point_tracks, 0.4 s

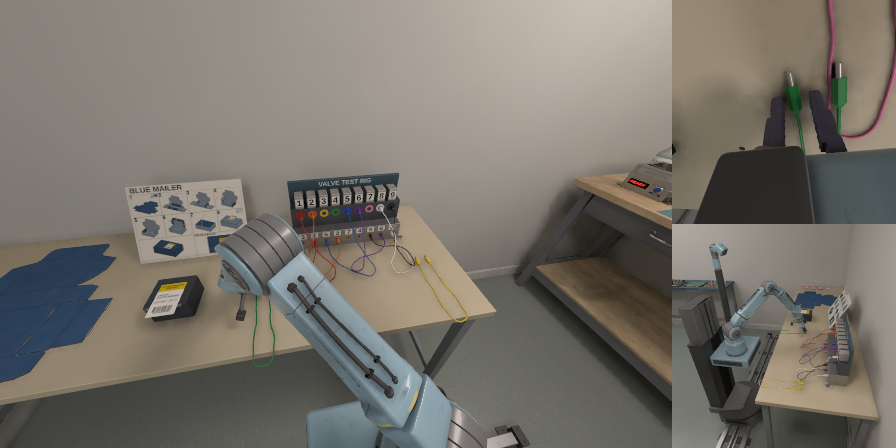R -290 227 777, -11 46 88, 97 -15 20, 26. Base. Camera 671, 0 -79 -61
0: (242.8, 280.6, 0.672)
1: (244.6, 289.9, 0.773)
2: (258.3, 287.2, 0.782)
base: (0.000, 0.000, 0.000)

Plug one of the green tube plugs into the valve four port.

0: (244.0, 281.0, 0.673)
1: (245.6, 290.2, 0.774)
2: (259.3, 287.6, 0.783)
